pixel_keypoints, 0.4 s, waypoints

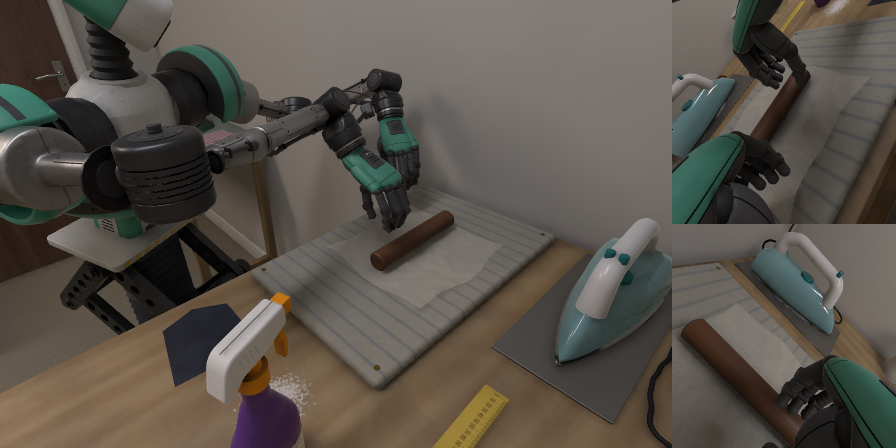R 89 -15 734, 6 85 53, 80 27 -53, 36, tips 15 23 124, 21 73 125, 4 75 125, -13 76 122, -28 79 110. L 124 -99 883, 4 85 53, -21 -51 83, 57, tips 15 -11 124, 21 -83 126, 4 -83 125, -12 -83 122, -27 -89 109. Base. Camera 467, -5 -85 -52

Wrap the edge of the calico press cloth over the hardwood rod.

R506407503493491498523499505t499495500i500502500m500501500r500500500l500499500 L580363470572432466582450478t500494500i500507500m500507500r500507500l500509500 B500500500
